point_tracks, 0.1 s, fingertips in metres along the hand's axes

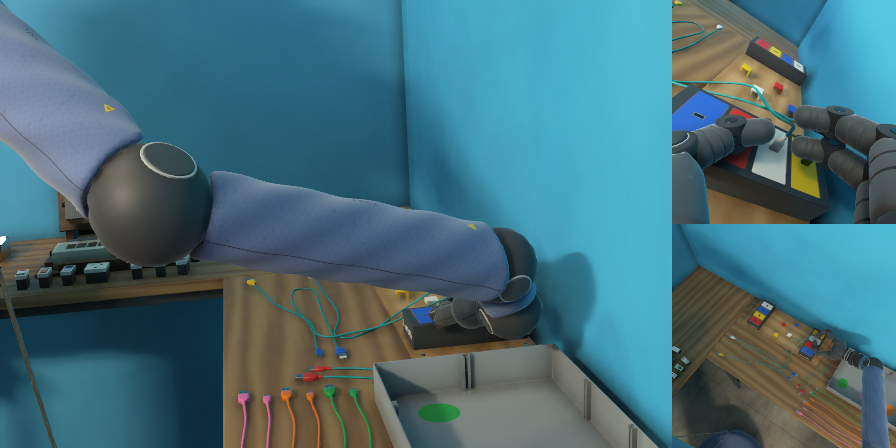R 210 102 1409, -4 -2 100, 84 -54 2, 14, tips 0 -19 158, 15 17 160, -15 18 160. Base. Camera 537, -6 -97 -24
0: (486.5, 296.7, 1.289)
1: (461.1, 295.1, 1.408)
2: (479.8, 283.1, 1.409)
3 thumb: (0.000, -0.019, 0.158)
4 index: (0.015, 0.017, 0.160)
5 middle: (-0.015, 0.018, 0.160)
base: (0.000, 0.000, 0.000)

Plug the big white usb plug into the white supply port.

0: (486.8, 297.1, 1.289)
1: (460.8, 295.7, 1.409)
2: (480.5, 283.2, 1.410)
3 thumb: (0.000, -0.021, 0.158)
4 index: (0.015, 0.018, 0.160)
5 middle: (-0.015, 0.019, 0.160)
